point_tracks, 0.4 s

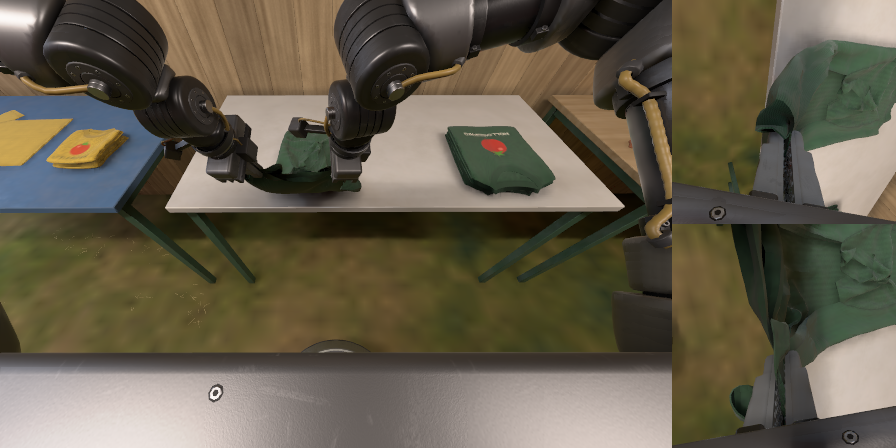R 0 -119 503, -16 17 97, -7 -98 16, 5. L -179 -120 504, 16 16 97, 7 -99 15, 4. Base. Head 0 55. Camera 580, 0 -57 -82
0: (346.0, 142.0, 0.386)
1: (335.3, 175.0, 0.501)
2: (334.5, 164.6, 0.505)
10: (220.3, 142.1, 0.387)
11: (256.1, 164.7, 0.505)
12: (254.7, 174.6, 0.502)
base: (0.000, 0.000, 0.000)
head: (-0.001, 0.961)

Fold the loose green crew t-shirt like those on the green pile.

0: (347.4, 125.2, 0.350)
1: (335.5, 168.1, 0.462)
2: (334.8, 159.3, 0.467)
10: (208.1, 124.5, 0.350)
11: (249.5, 158.9, 0.467)
12: (247.9, 167.6, 0.462)
